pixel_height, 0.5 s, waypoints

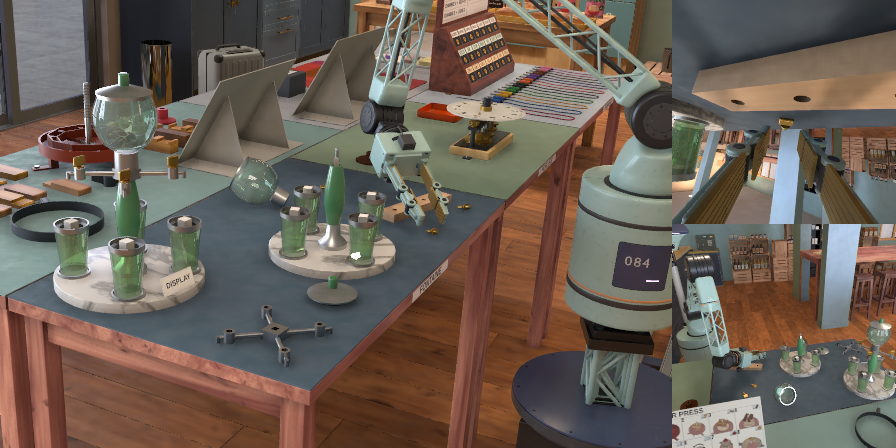R 245 697 1916, 30 41 -86, 94 0 33, 45. Camera 738, 2 36 93, 100 -5 0

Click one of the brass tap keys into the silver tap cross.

R429219025500500500500
